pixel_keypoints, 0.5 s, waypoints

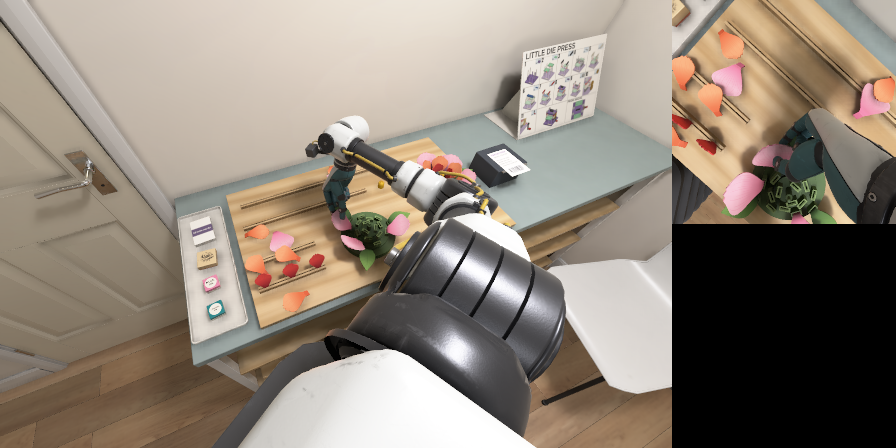R 8 -25 785, 19 97 13, -49 -2 87, 7, tips 15 31 124, 16 63 126, 7 43 72, -10 42 62, -22 40 57. Base. Head -53 53. Camera 691, 0 -60 -80

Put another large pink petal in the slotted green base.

R493416502504480497497480506t500500501i500500500m499501502r500499503l501500502 B500500500
